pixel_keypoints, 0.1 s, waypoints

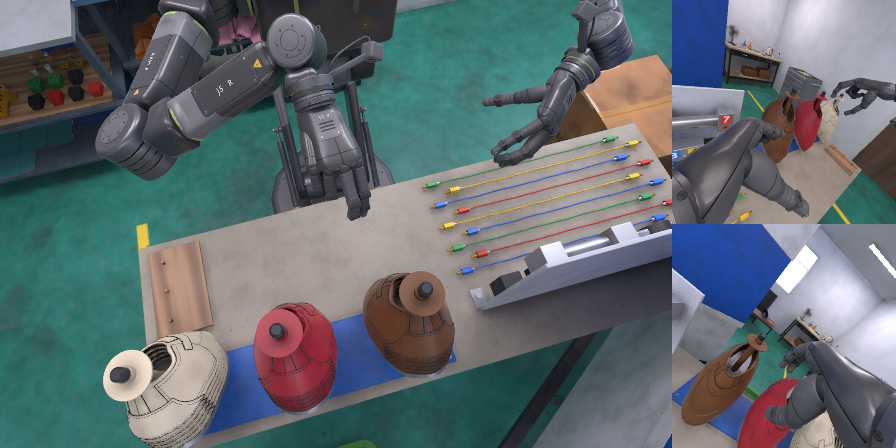R 19 -44 625, 12 70 71, 31 65 -70, 59, tips 15 10 124, 24 84 126, 6 84 125, -10 40 66, -21 39 60. L 283 -173 729, -84 24 50, 1 -90 44, 96, tips 16 12 123, 21 -102 125, 3 -106 126, -13 -107 122, -27 -102 104. Base. Camera 993, -2 -38 -92

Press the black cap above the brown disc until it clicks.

done
